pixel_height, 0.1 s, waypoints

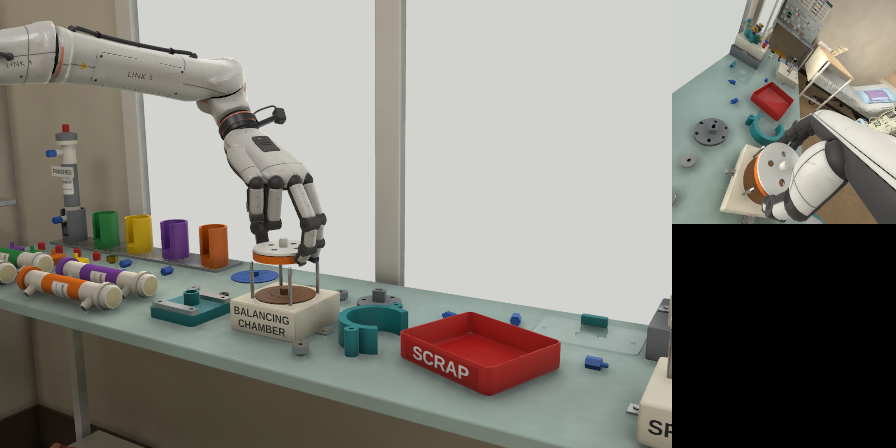R -87 242 1069, 1 100 1, 67 0 -74, 92, tips 21 10 177, 34 123 178, 9 124 178, -14 58 83, -30 58 75. Camera 375, 0 19 98, 100 1 0

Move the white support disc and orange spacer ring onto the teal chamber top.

R220226157500486500485t500514500i499493500m500496500r500503496l500501496
